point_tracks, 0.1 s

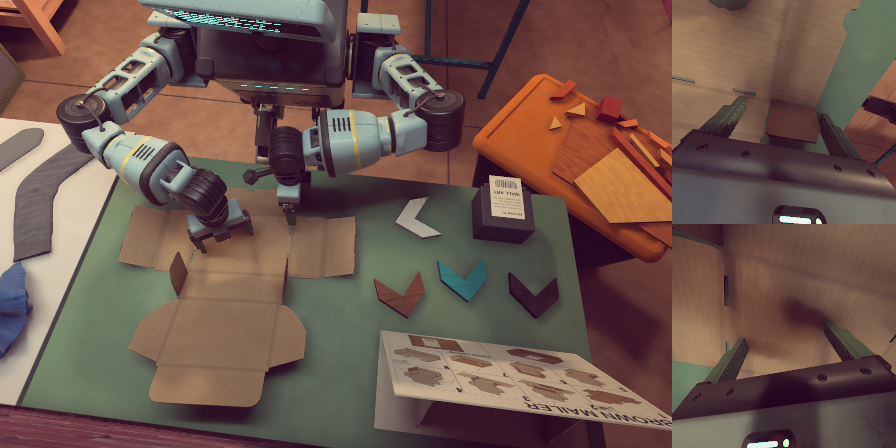R -261 36 970, -2 47 88, 92 -35 20, 105. L -102 -56 992, -2 43 90, 4 -90 43, 100. Base. Camera 899, 2 -46 -89
0: (213.1, 213.7, 0.864)
1: (199.8, 247.7, 0.958)
2: (250.8, 229.0, 0.983)
10: (288.9, 173.3, 0.884)
11: (295.1, 179.0, 1.018)
12: (290.9, 222.2, 0.966)
base: (0.000, 0.000, 0.000)

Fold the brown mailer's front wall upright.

0: (215.2, 218.5, 0.881)
1: (201.4, 250.9, 0.975)
2: (251.8, 232.5, 1.001)
10: (288.7, 173.9, 0.871)
11: (294.8, 180.2, 1.005)
12: (290.5, 223.8, 0.952)
